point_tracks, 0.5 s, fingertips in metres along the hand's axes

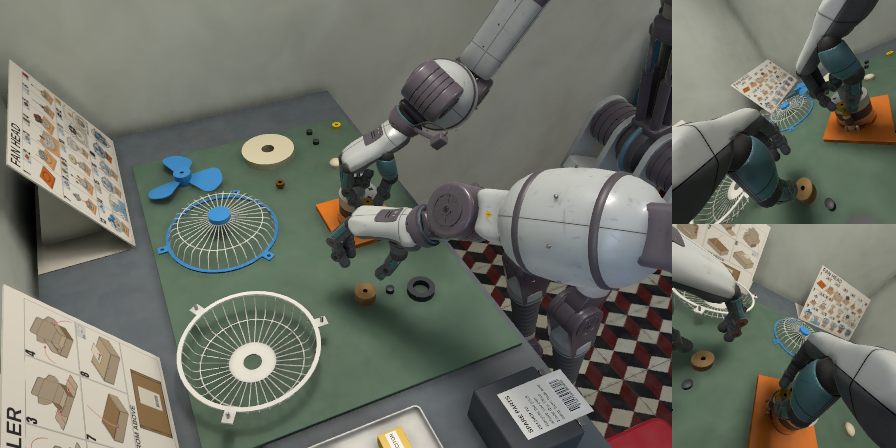R 60 -46 1134, 3 74 67, -100 5 -1, 9, tips 19 35 153, 25 74 154, 9 54 89. L 51 68 1016, -17 66 73, 89 42 -17, 44, tips 21 -26 153, 34 -90 154, 9 -90 154. Base. Camera 844, -2 -73 -68
0: (365.5, 149.1, 1.054)
1: (372.4, 199.2, 1.134)
2: (358.0, 199.9, 1.134)
3 thumb: (0.019, 0.035, 0.153)
4 index: (0.025, 0.074, 0.154)
5 middle: (0.009, 0.054, 0.089)
10: (379.5, 216.1, 0.929)
11: (380.2, 269.4, 1.011)
12: (347.8, 253.8, 1.022)
13 thumb: (0.021, -0.026, 0.153)
14 index: (0.034, -0.090, 0.154)
15 middle: (0.009, -0.090, 0.154)
base: (0.000, 0.000, 0.000)

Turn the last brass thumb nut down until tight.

0: (365.5, 149.2, 1.054)
1: (371.4, 195.8, 1.142)
2: (359.4, 203.0, 1.127)
3 thumb: (0.022, 0.034, 0.153)
4 index: (0.023, 0.079, 0.155)
5 middle: (0.009, 0.054, 0.093)
10: (379.4, 215.7, 0.929)
11: (380.2, 269.0, 1.011)
12: (347.8, 253.5, 1.022)
